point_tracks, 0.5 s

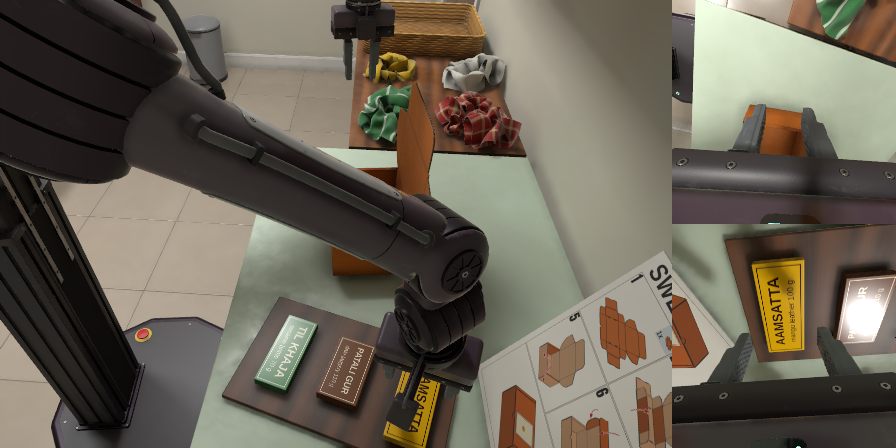R 108 199 614, 6 59 81, -94 -25 25, 67. L 48 -299 937, -1 76 65, 99 -9 12, 36. Base. Camera 641, 1 -74 -68
0: (428.4, 341.7, 0.517)
1: (453.1, 388.9, 0.603)
2: (386.6, 366.8, 0.625)
10: (362.1, 6.5, 0.859)
11: (373.4, 70.2, 0.940)
12: (345.3, 71.8, 0.933)
base: (0.000, 0.000, 0.000)

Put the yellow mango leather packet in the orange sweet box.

0: (424.8, 362.0, 0.548)
1: (448.8, 404.4, 0.634)
2: (385.7, 382.3, 0.656)
10: (361.9, 7.0, 0.859)
11: (373.3, 70.7, 0.941)
12: (345.1, 72.2, 0.934)
